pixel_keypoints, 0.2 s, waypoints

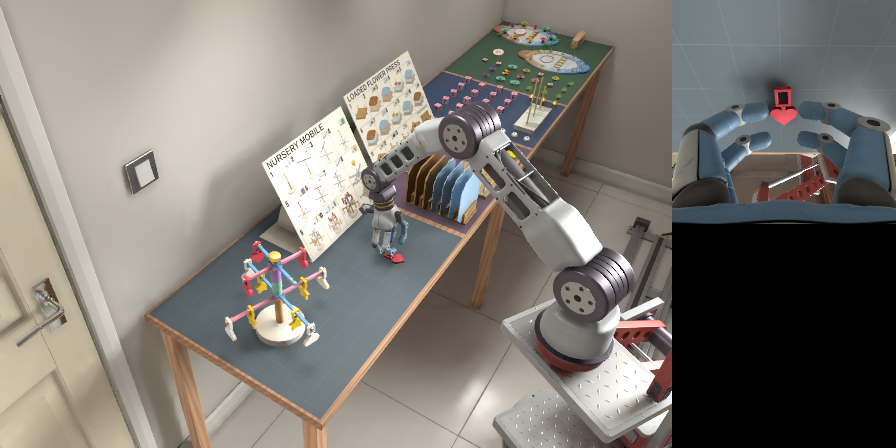R 169 72 1819, 20 82 53, 53 -55 65, 29, tips 18 -23 131, 18 22 131, -18 22 130, -18 -22 130. Base. Camera 2047, 0 -76 -64

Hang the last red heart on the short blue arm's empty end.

R550493505t500499500i500501500m500500500r500500500 B500500500
